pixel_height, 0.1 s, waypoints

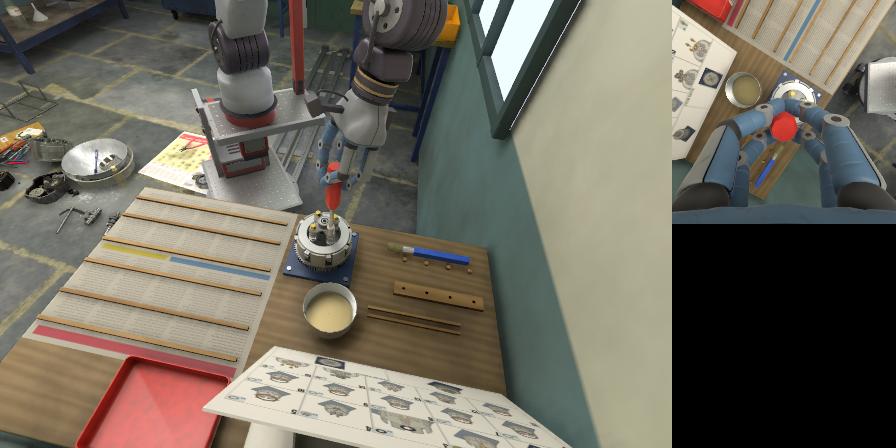R 19 370 404, -28 95 -11, -37 0 93, 0, tips 20 -5 144, 18 6 145, -18 10 146, -18 -11 146. Camera 626, 4 77 64, 100 -5 0

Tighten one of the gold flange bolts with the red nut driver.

R333178257499509502500t499525483i500461468m500457467r500544466
